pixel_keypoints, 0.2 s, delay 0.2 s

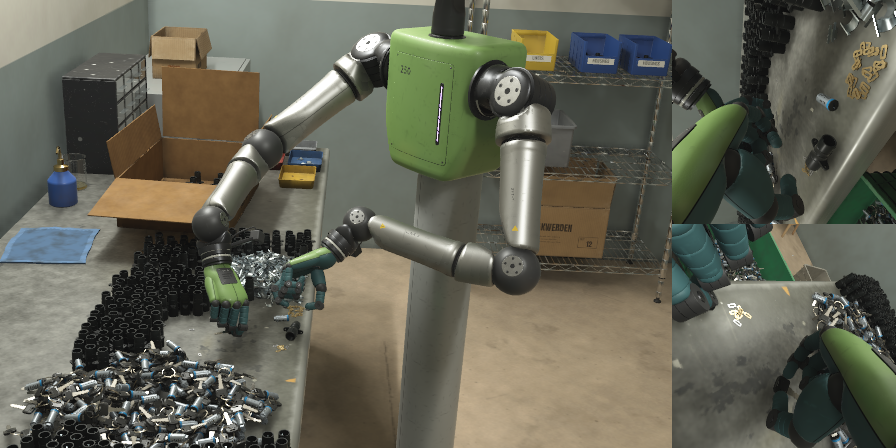R -212 218 1740, -15 95 29, 53 32 -78, 8, tips 18 30 107, 18 62 108, 6 45 64, -10 42 57, -22 42 52. L -81 176 1774, -16 94 -30, 98 11 -16, 19, tips 17 -23 106, 17 -71 108, 6 -44 74, -10 -40 66, -21 -39 60. Camera 865, 4 -93 -36

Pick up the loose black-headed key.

R397573500391654499395660502t501503498i501496498m500500500r500500500l501499500 L469544500470630500449626500t500500500i500500500m500500500r500500500l500500500
